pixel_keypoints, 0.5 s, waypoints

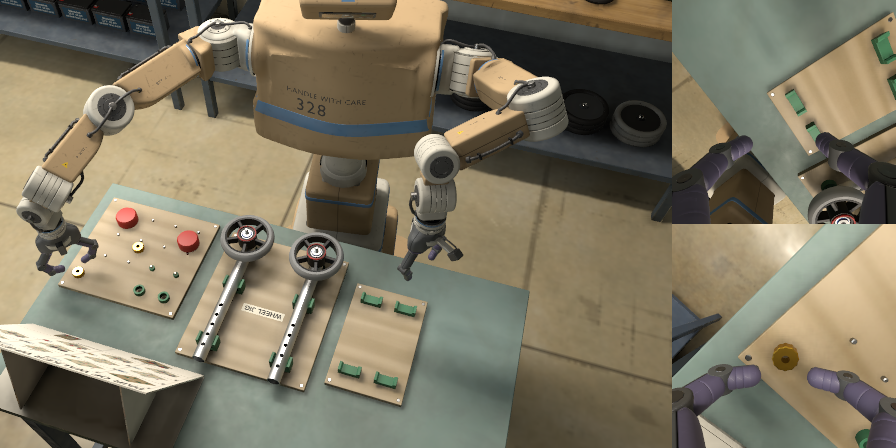R -610 99 1543, -1 59 81, 88 -38 29, 37, tips 0 -27 130, 0 27 131. L 177 86 1393, -1 59 81, -73 55 -41, 57, tips 0 37 146, 0 -36 147. Base. Camera 1344, 1 -59 -81

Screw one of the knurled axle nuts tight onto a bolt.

R228529519231581517257564518t500500500i500500500 L590510500569576499596543501t500500500i500499500 B500500500
